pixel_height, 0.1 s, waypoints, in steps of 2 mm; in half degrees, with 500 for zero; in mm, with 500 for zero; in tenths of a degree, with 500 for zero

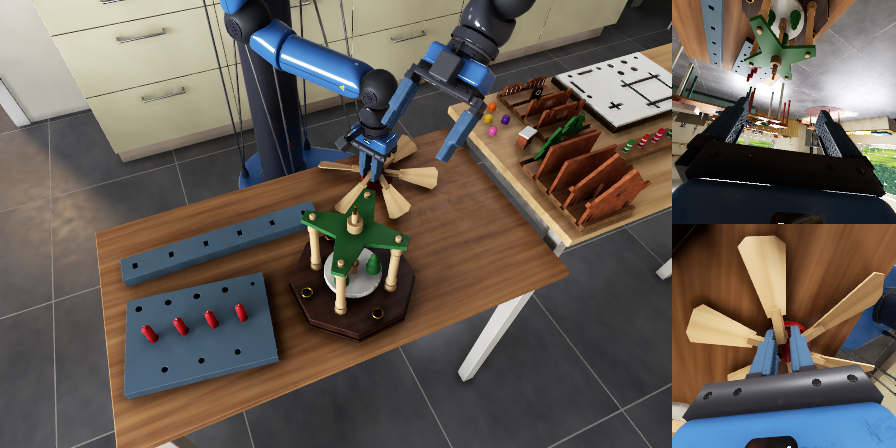R 76 744 725, -2 100 -2, -76 0 65, 21. L 117 437 500, -50 72 -47, 69 0 -73, 94. Base. Camera 1512, -1 79 61, 100 1 0

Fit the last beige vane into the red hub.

R370167389500500500500 L416134538500498500500 B500500500
